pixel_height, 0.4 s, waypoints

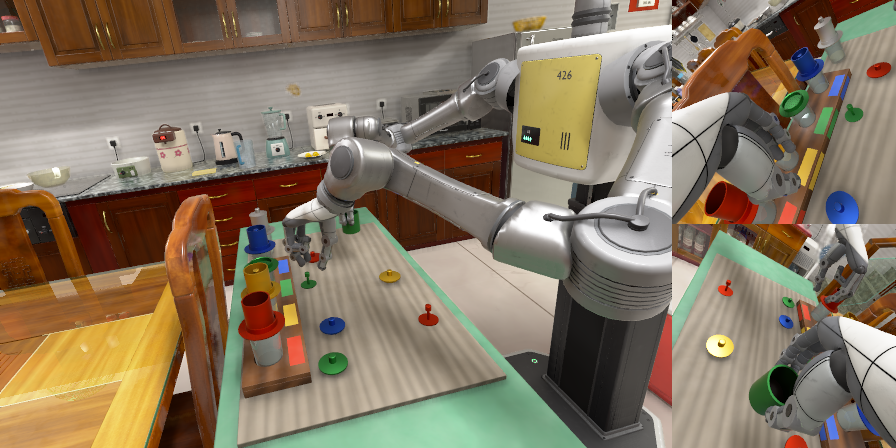R -1 336 898, 1 100 0, -21 0 -98, 42, tips 14 20 134, 26 79 135, 7 78 135, -11 47 60. L -79 317 628, -9 100 4, 85 10 -52, 25, tips 15 -30 134, 26 -71 135, 7 -71 135, -11 -43 71. Base. Camera 485, -4 37 93, 99 11 0

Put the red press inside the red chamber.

R315221163501534502485t499512498i500495500m500495499r500499500 L358270137501532499501t500500500i500500500m500500500r500500501 B500500500
